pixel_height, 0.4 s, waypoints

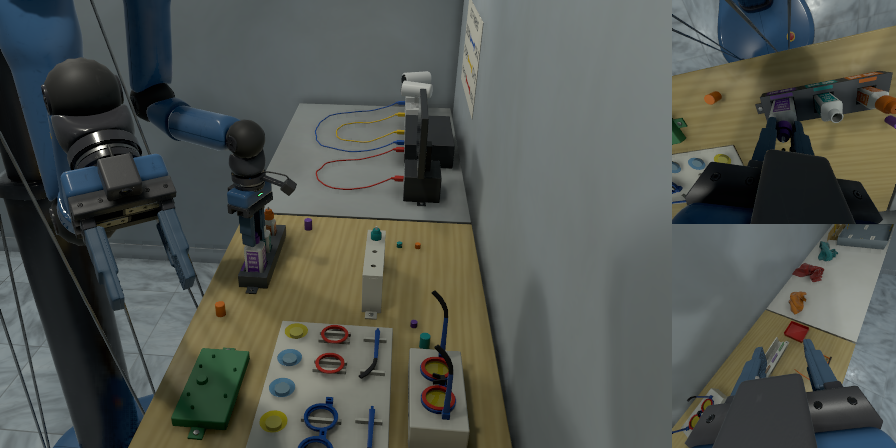R -172 322 458, 42 58 -70, -86 0 -51, 54. L -178 660 1110, 0 100 0, 47 0 88, 23. Base. Camera 766, 0 49 87, 100 0 0

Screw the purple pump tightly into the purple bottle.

R150281445 L253236106500500500511 B500500500
